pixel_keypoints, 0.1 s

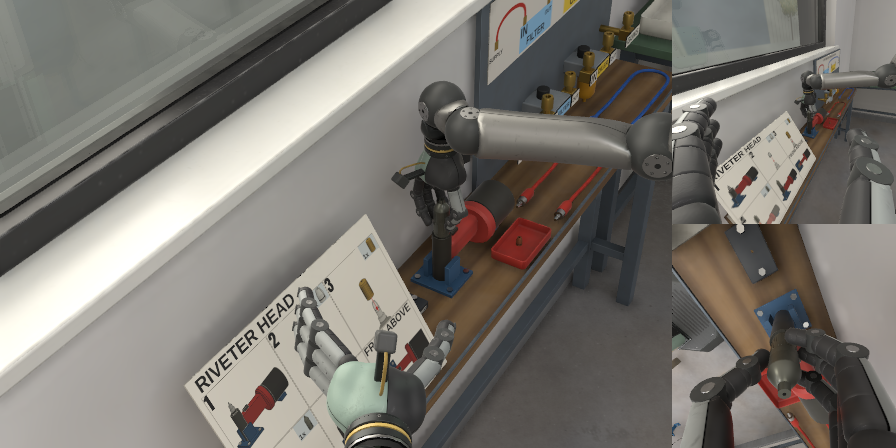R 189 -13 1562, 7 77 63, -54 -50 68, 27, tips 0 -22 145, 23 10 144, 0 22 148, -23 9 143. L 39 104 896, 1 -57 82, 99 12 7, 126, tips 0 76 145, 23 -74 147, 0 -74 147, -23 -74 147. Base. Camera 1127, -8 -78 -62

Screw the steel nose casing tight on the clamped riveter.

R605406501618494504592482498t500498500i500504501m500503500r500504501 L540779500606661500467637500
